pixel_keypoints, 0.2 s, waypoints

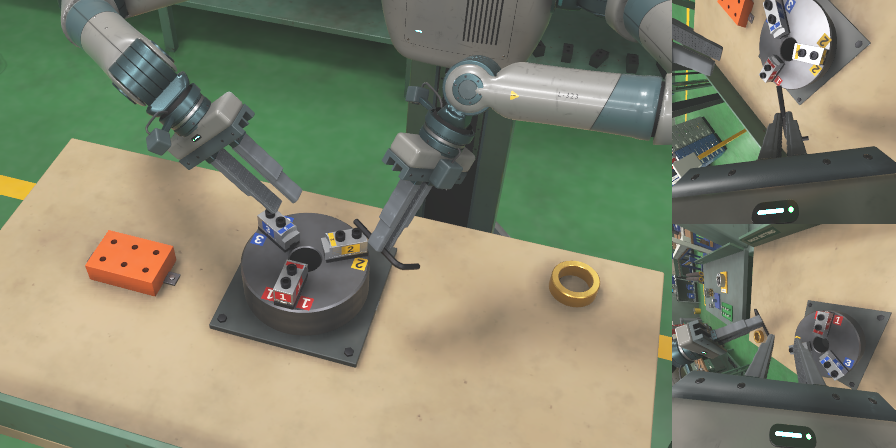R -78 -38 1208, 68 62 38, -67 32 67, 36. L 67 23 1208, -44 79 42, 70 1 71, 8. Base. Camera 1137, -1 -67 -75

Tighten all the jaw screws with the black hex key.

R384376500458449501434468501 L562411504513489511502481519 B500500500
